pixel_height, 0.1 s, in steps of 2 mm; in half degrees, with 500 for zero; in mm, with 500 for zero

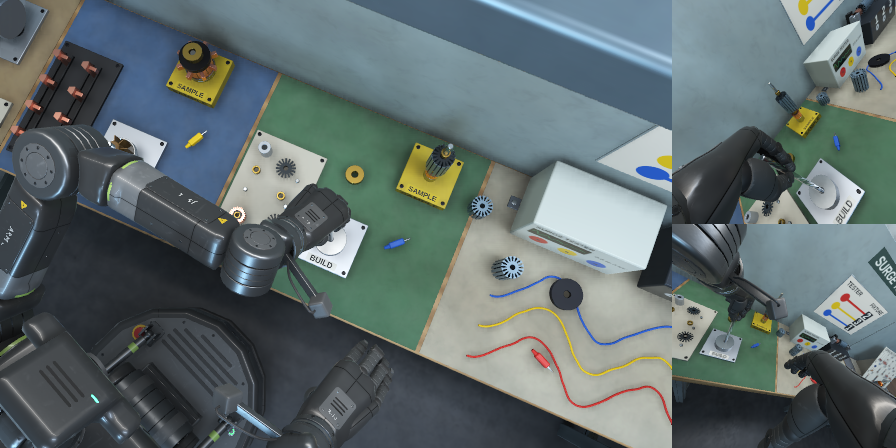R 1 776 -96, 0 100 0, 71 0 71, 96, tips 15 -12 123, 21 106 124, 4 106 125, -13 107 122, -28 104 102. L -10 860 135, 5 100 5, -71 8 -70, 0, tips 15 -40 124, 24 -52 125, 6 -55 125, -10 -42 57, -22 -42 51. Camera 1800, 0 99 16, 100 0 0

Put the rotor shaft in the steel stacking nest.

R336378512500500500500 L328227469503500499500t501493498i499503499m500503499r500500500l500500500
